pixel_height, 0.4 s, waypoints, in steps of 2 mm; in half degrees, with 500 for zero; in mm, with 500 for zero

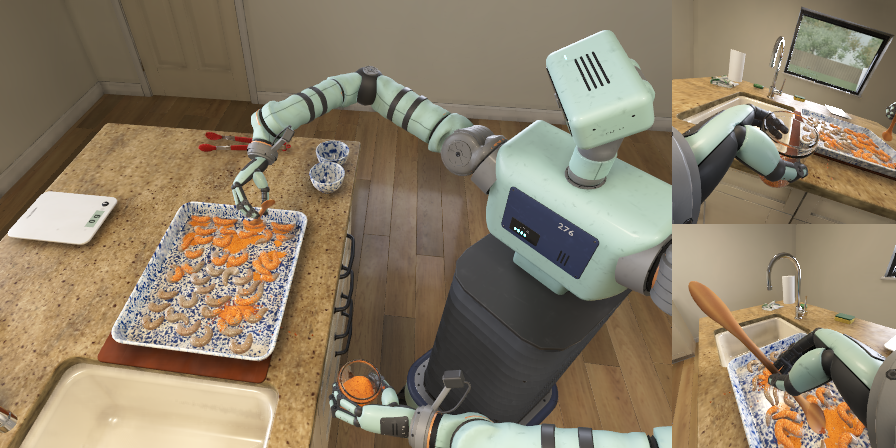R -166 626 637, 33 66 -67, -88 -4 -47, 5, tips 13 27 104, 17 45 105, 4 45 105. L 25 678 296, -39 43 81, 92 11 38, 51, tips 12 -8 104, 18 -71 105, 3 -72 105. Camera 1720, -1 72 69, 100 1 0

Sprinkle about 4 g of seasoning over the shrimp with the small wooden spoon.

R269172538546511515495t501509498i500495498m500497499 L330355517499500493485t503469493i500520497m500513498
